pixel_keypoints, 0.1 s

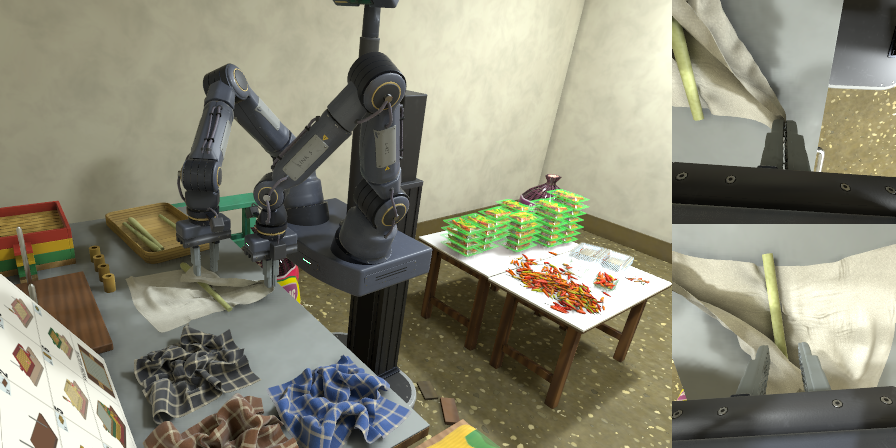R -302 101 1092, -7 92 39, -78 19 -59, 30. L -153 133 1102, -7 92 39, 83 -17 53, 2. Base. Camera 1390, 7 -92 -39

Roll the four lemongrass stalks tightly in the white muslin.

R370501501381568499363575503 L435514500439582502429586498 B500500500
